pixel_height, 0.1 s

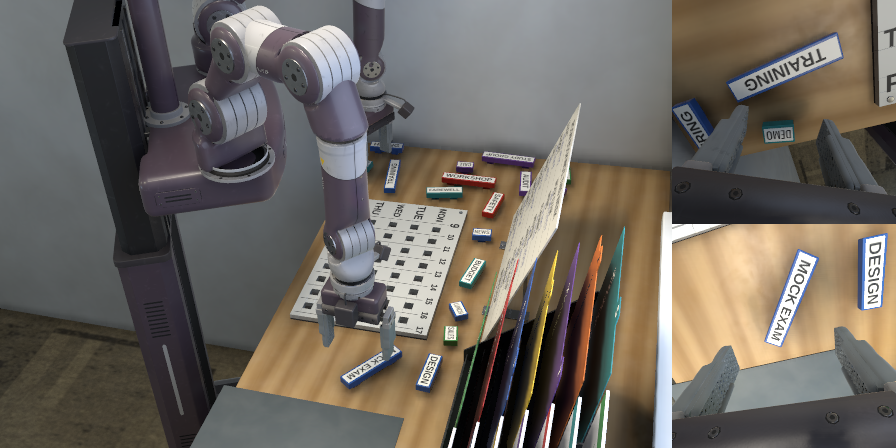R -44 1028 1072, -1 100 0, 93 1 -37, 94. L 3 1056 1707, -1 100 0, -69 -1 -72, 68. Base. Camera 1106, -5 59 81, 100 8 0

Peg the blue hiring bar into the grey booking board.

R357342078 L379142048501469500500 B500500500
